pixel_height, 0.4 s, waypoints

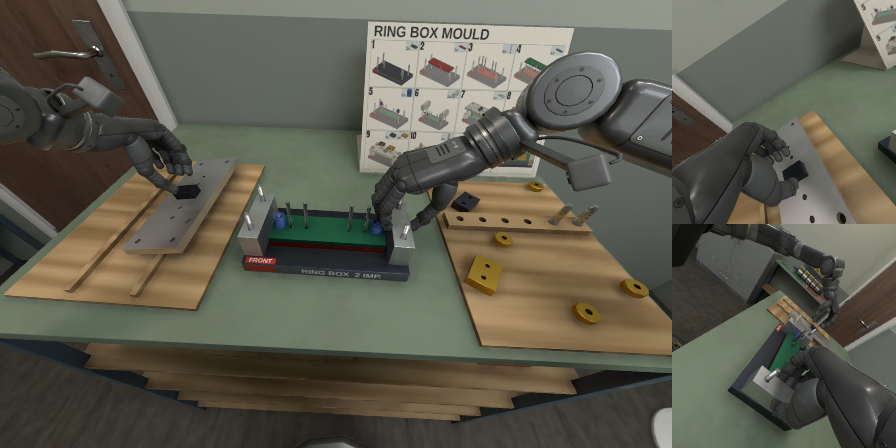R 108 267 258, -13 99 2, -99 -13 0, 25, tips 15 27 124, 21 67 125, 5 66 125, -13 66 122, -28 65 109. L -279 262 358, 17 98 9, -5 10 -99, 32, tips 15 -23 124, 21 -70 125, 4 -70 125, -12 -71 122, -27 -73 109. Base. Head -4 30. Camera 336, 2 73 69, 100 -2 0

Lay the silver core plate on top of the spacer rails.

R402223066500500500501t500499500i500501500m500501500r500501500l500501500 L180184057t500500500i500501500m500500500r500500500l500499500 B500500500 E501500
